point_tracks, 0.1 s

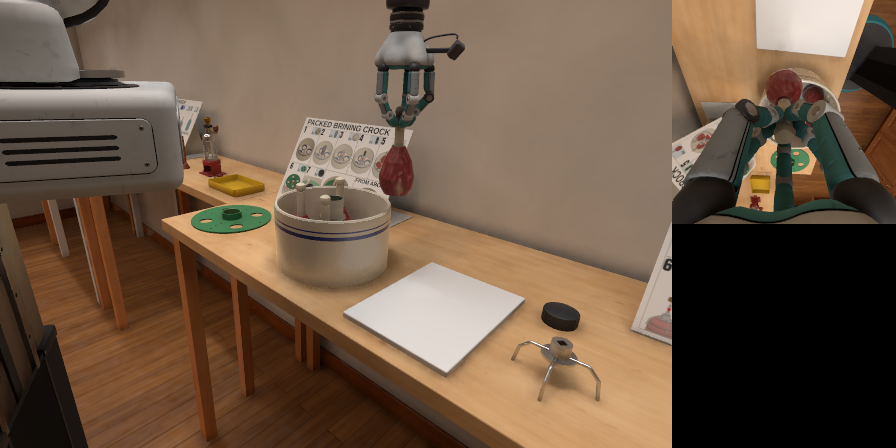R 123 -200 740, -1 93 36, -100 -3 7, 12, tips 0 -14 145, 14 -5 146, 8 12 146, -8 11 145, -13 -4 145. Base. Camera 1269, 2 -93 -36
0: (403.9, 49.0, 0.697)
1: (408.1, 118.2, 0.739)
2: (390.9, 117.9, 0.741)
3: (0.000, -0.014, 0.145)
4: (0.014, -0.005, 0.146)
5: (0.008, 0.012, 0.146)
6: (-0.008, 0.011, 0.145)
7: (-0.013, -0.004, 0.145)
base: (0.000, 0.000, 0.000)

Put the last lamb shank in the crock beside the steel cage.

0: (381.2, 53.4, 0.723)
1: (382.9, 119.8, 0.767)
2: (372.8, 119.7, 0.767)
3: (0.000, -0.002, 0.138)
4: (-0.004, 0.002, 0.134)
5: (-0.002, -0.002, 0.135)
6: (0.002, -0.003, 0.135)
7: (0.004, 0.001, 0.134)
